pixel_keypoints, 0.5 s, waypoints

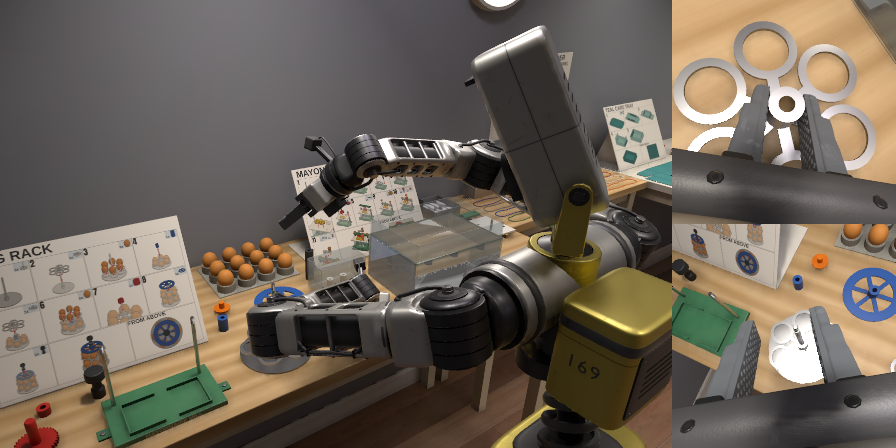R -86 -12 1004, -66 51 55, 40 -38 83, 40. L 78 215 1270, 12 34 93, 99 7 -15, 23. Base. Camera 1617, 0 -91 -41

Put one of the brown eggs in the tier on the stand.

R495439500 L526597446540616449532614448
